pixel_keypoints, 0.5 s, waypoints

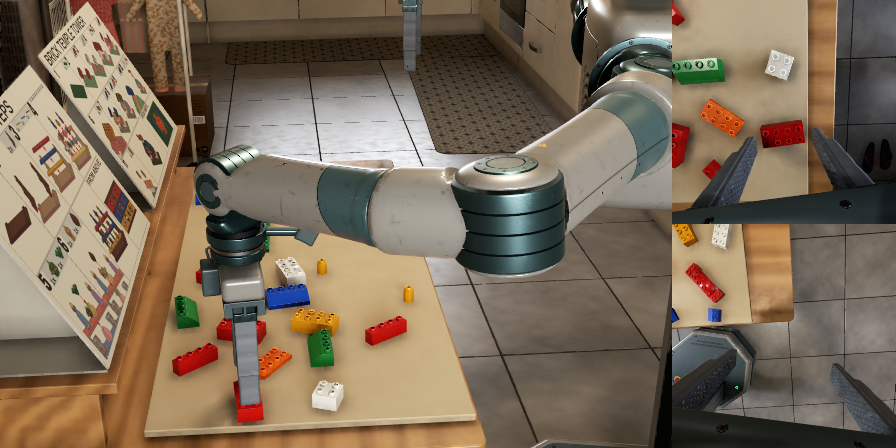R 155 -341 1930, 2 91 41, 15 -41 90, 128. L -111 187 1178, 2 91 42, 17 41 -90, 75. Base. Camera 711, -2 -91 -41

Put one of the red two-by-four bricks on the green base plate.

R575161500 L406629514416785513409722513 B500500500
